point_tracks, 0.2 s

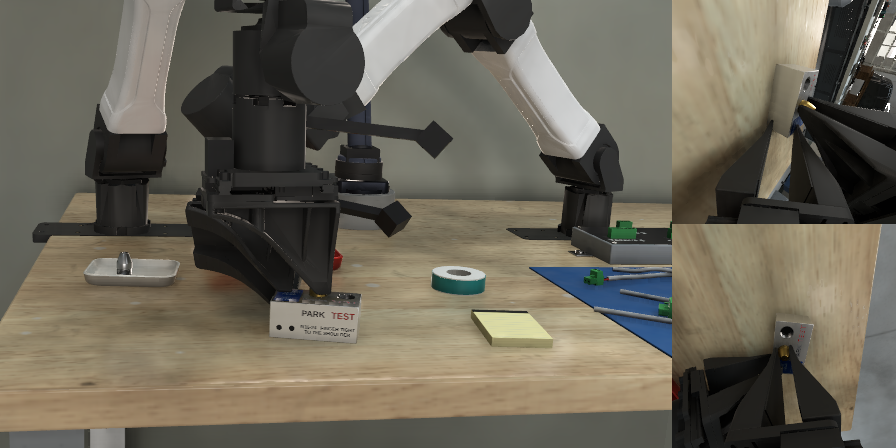R -12 44 700, -3 98 17, 24 17 -96, 13. L -41 57 721, -8 69 -72, -2 -72 -69, 25. Camera 226, 5 -98 -20
0: (323.7, 128.2, 0.680)
1: (315.6, 272.2, 0.716)
2: (324.7, 281.8, 0.685)
10: (301.8, 195.6, 0.808)
11: (284.1, 272.6, 0.706)
12: (287.2, 308.9, 0.737)

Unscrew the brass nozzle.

0: (325.0, 128.2, 0.680)
1: (309.5, 272.6, 0.713)
2: (330.5, 280.7, 0.689)
10: (301.9, 195.7, 0.808)
11: (284.1, 272.9, 0.706)
12: (287.0, 308.6, 0.737)
